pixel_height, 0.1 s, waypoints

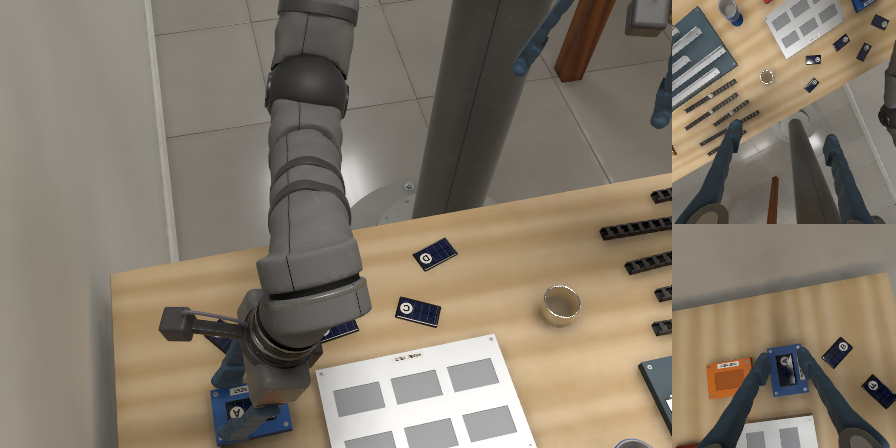R -103 719 238, -37 93 -8, -21 0 98, 42. L 255 481 476, 0 100 0, -88 0 48, 124. Camera 766, 1 84 54, 100 -1 0

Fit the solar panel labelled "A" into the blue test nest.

R246386096501500499500 L591084285
